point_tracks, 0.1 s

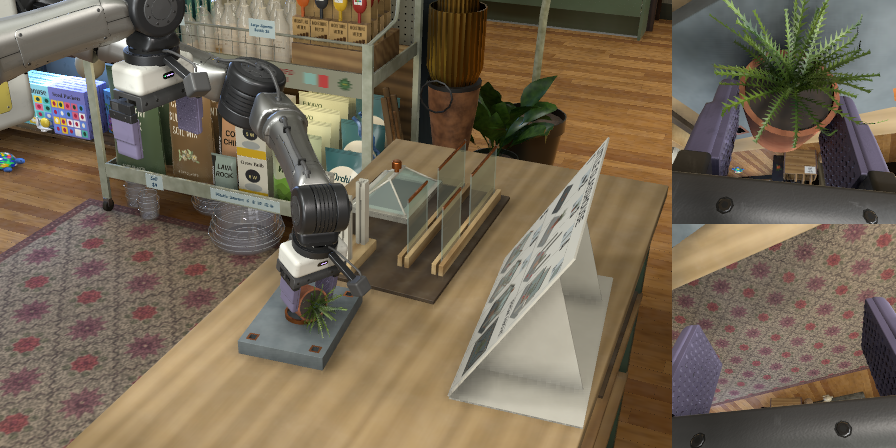R -230 -117 1179, 1 88 47, -61 38 -70, 94. L -46 109 1424, -13 76 64, -83 27 -49, 54. Base. Camera 840, -1 -88 -47
0: (150.0, 44.1, 1.123)
1: (191.3, 120.5, 1.219)
2: (126.2, 147.3, 1.140)
10: (314.8, 234.9, 1.348)
11: (286.1, 299.1, 1.407)
12: (325.8, 284.9, 1.442)
base: (0.000, 0.000, 0.000)

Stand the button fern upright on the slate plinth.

0: (150.2, 43.9, 1.123)
1: (191.5, 120.3, 1.219)
2: (126.4, 147.2, 1.140)
10: (315.0, 234.3, 1.348)
11: (290.0, 297.4, 1.409)
12: (322.8, 285.6, 1.439)
